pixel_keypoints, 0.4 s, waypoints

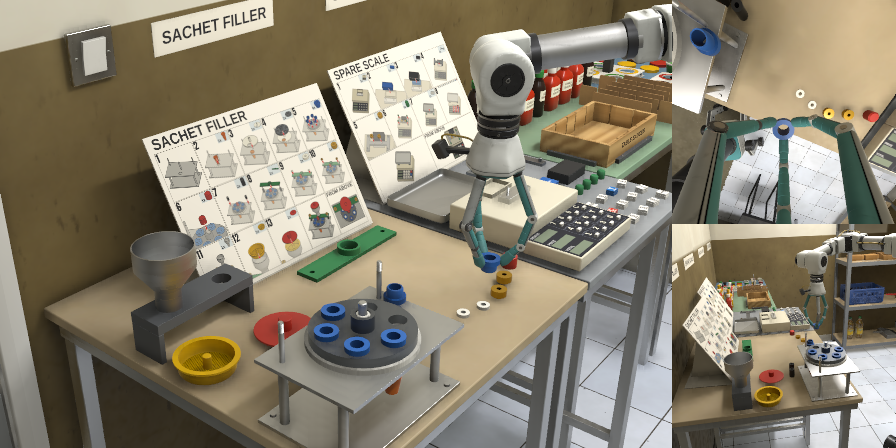R 235 50 1341, 1 90 44, 71 -32 63, 26, tips 0 -19 199, 15 10 199, -19 10 199. Base. Camera 776, -1 -90 -44

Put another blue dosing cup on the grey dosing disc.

R592457404582579410596567405t500514496i481491493m520488492 B500500500
